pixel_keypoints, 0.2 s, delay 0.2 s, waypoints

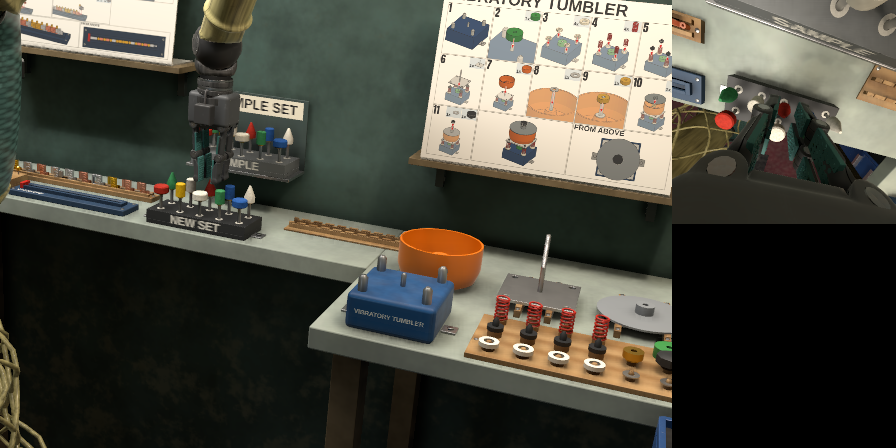R -230 -98 1649, -9 95 30, 94 18 -29, 22. Camera 520, 8 -95 -30

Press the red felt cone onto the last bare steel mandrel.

R376309490363403490384408490
